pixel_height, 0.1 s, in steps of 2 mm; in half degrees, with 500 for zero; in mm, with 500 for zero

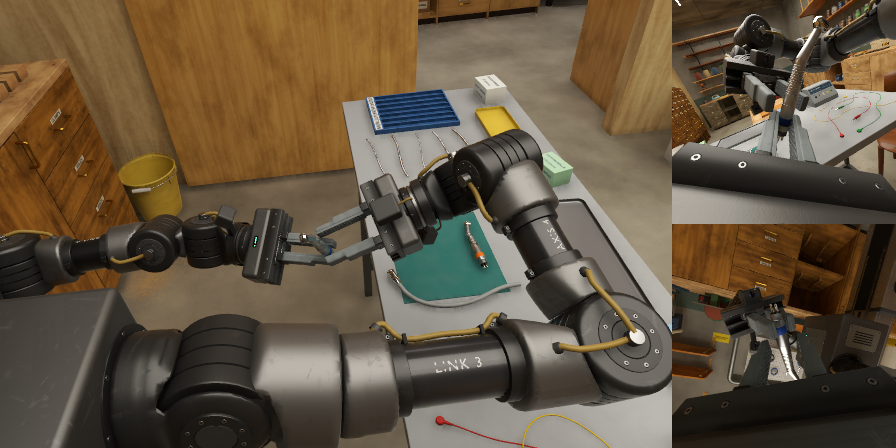R -47 478 510, -93 33 -15, 29 43 -86, 36. L -55 503 522, 95 -9 -29, -20 53 -83, 15. Camera 1542, -5 65 76, 100 8 0

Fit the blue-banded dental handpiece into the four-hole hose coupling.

R347238533506493495500 L325251520500500500486
